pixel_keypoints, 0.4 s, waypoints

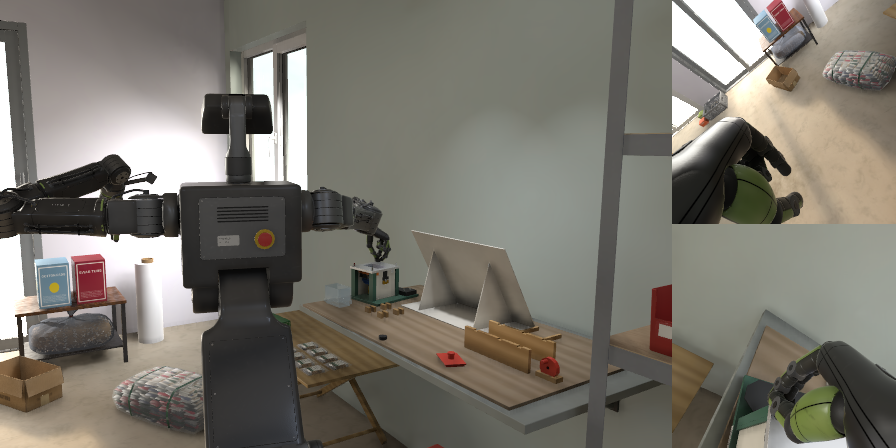R 153 126 2153, -1 99 15, 91 -5 40, 0, tips 25 51 118, 24 55 125, 7 67 125, -10 43 56, -22 42 51. L -635 35 1633, -1 99 14, 57 12 -82, 9, tips 15 -29 124, 15 -64 125, 7 -44 74, -10 -40 66, -22 -39 60. Base. Camera 571, 0 -99 -14

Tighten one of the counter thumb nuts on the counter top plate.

R540503499537549498542549498t495512494i497484493m498485494r500500500l500500500 L277455500281518502278516497t500500500i500500500m500500500r500500500l500499499 B500500500
